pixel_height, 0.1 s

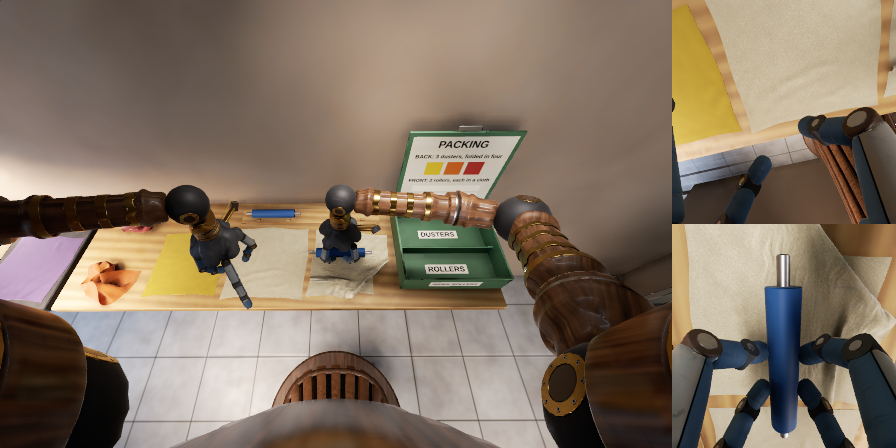R 10 804 421, -1 100 -1, -71 -1 -70, 46, tips 0 -34 176, 32 2 175, 2 32 175, -32 -2 176. L -308 704 330, 0 100 0, 87 0 50, 49, tips 0 35 179, 146 0 158, 0 -34 179, -146 0 157. Base. Head 0 56. Camera 872, 0 83 56, 100 0 0

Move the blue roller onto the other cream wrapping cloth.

R338250069500500500485t500510495i483495492m495485493r516506493 L231262168500500500499t500499500i500500500m500500500r500500500 B500541500
